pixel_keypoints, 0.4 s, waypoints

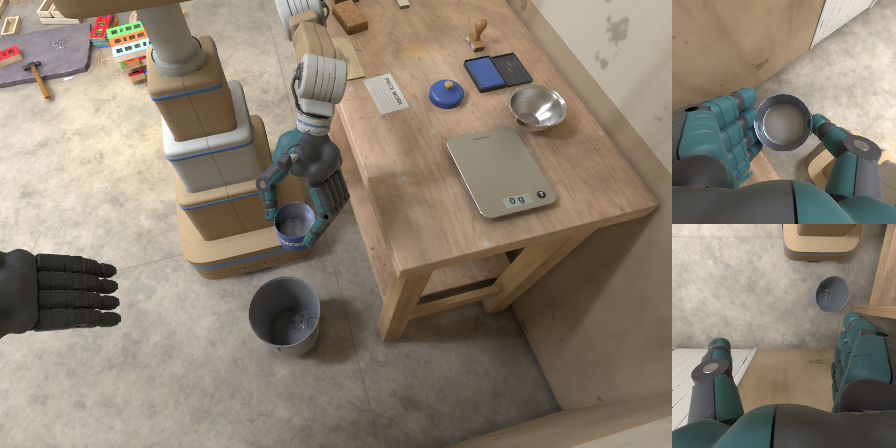R -479 140 681, -2 32 95, 97 -23 10, 156, tips 0 -96 181, 43 93 184, 14 93 184, -14 93 184, -43 93 184. L -78 -12 804, -21 86 46, -93 -32 19, 72, tips 0 49 180, 43 -48 184, 14 -48 184, -14 -48 184, -43 -48 184. Camera 1592, -2 -48 -88

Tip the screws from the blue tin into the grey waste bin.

R159607499 L506371434483465427524469443t500480497i500510499m500511498r500511498l500510499
